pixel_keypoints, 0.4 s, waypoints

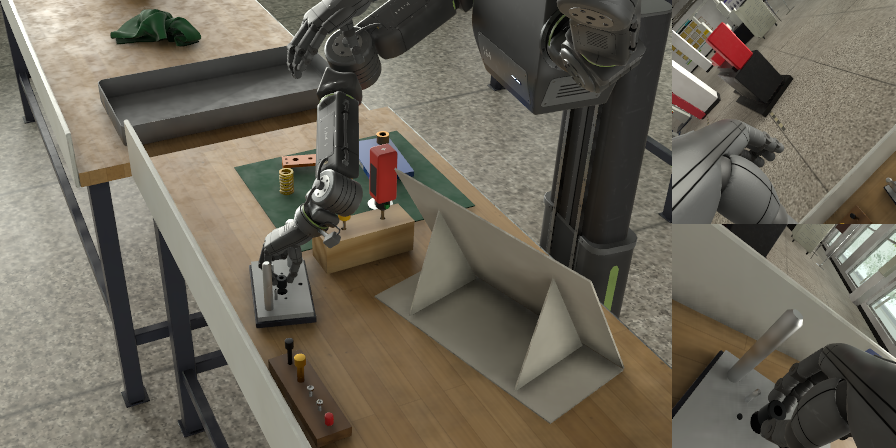R -99 97 1708, -2 83 56, -100 -1 -2, 14, tips 13 26 105, 20 52 106, 5 52 105, -8 35 51, -18 33 47. L -13 -236 1356, 1 83 56, 95 -18 25, 81, tips 13 10 103, 18 -89 104, 3 -90 105, -11 -90 102, -24 -88 86. Base. Camera 1093, -1 -83 -56

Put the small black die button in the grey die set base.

R445501502450582502440581502t501506499i499496499m500498499r500500500l500500500 L489142500 B500500500
